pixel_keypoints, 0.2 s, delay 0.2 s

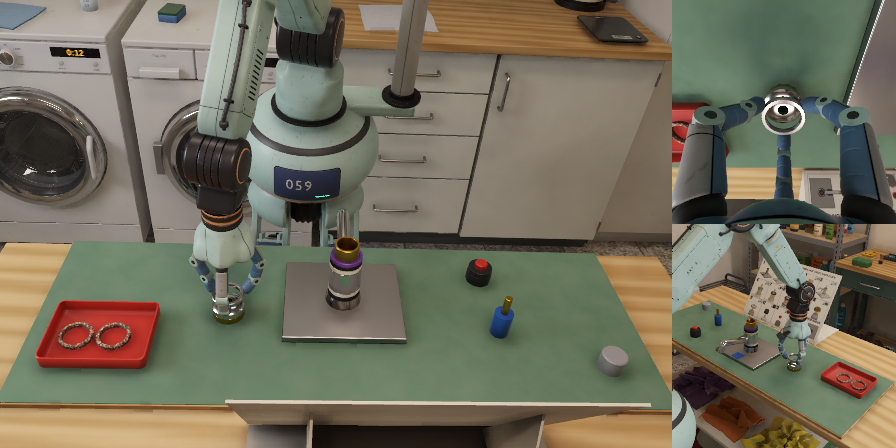R -174 111 987, -6 78 62, 88 34 -35, 48, tips 0 -32 146, 27 16 146, -28 16 147. Base. Camera 764, 5 -79 -62

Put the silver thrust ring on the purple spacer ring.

R413457462402540465428561465t500506498i492496498m508495497 B500500500
